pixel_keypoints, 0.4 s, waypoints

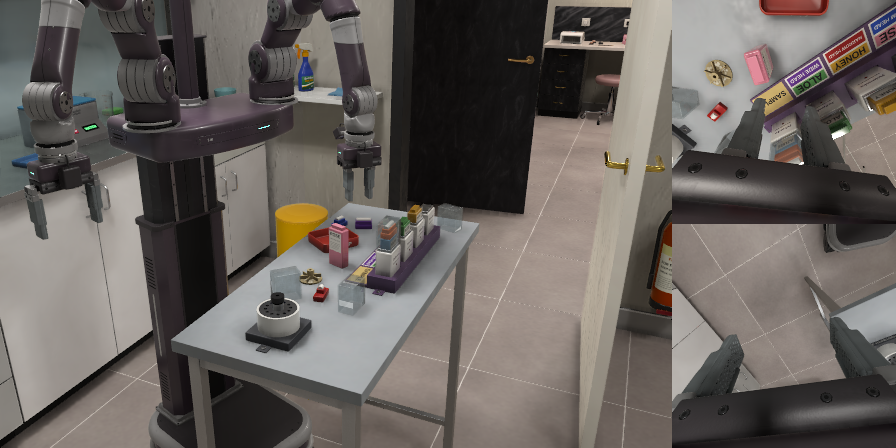R -490 -2 1163, 1 93 38, 67 -28 68, 94. L 54 -72 1517, 0 93 38, 94 -13 32, 40. Base. Camera 696, -1 -93 -38

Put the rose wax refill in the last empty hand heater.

R224403500 L503404513512472518494480507 B500500500
